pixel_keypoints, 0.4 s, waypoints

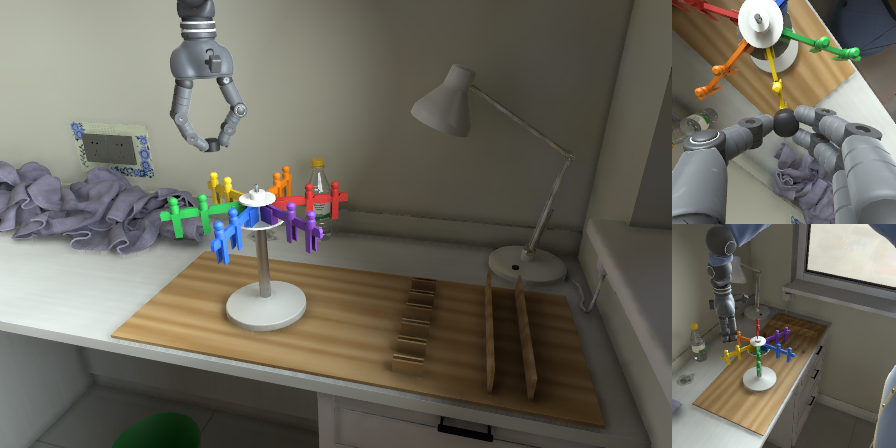R -239 -166 909, 1 91 41, -89 20 -42, 21, tips 0 -23 176, 15 21 178, -15 21 178. Base. Camera 558, -1 -91 -41

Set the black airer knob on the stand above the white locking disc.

R375274484386370487377374482t500511497i500492497m500491497 B500500500
